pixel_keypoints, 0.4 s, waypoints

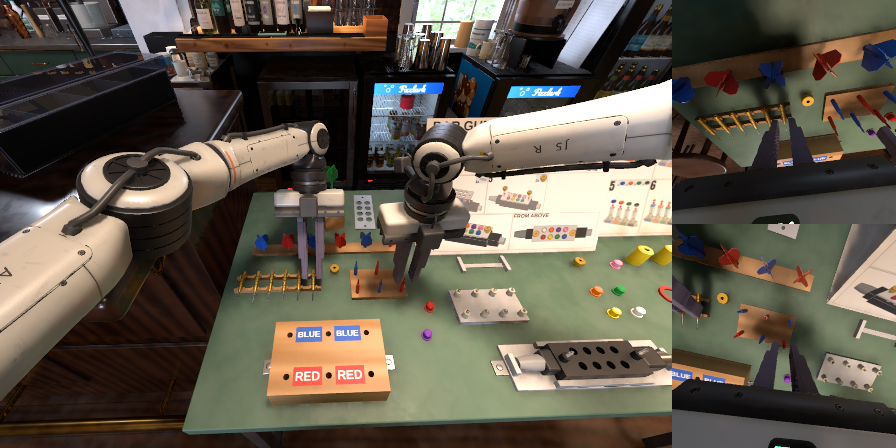R 133 97 526, 0 72 69, 99 -9 9, 20. L -49 97 560, 1 97 24, 100 -1 1, 18. Base. Camera 1351, 0 -72 -69

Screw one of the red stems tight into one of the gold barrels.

R577531555556591547575588546 L475494528486577527467578526 B500500500
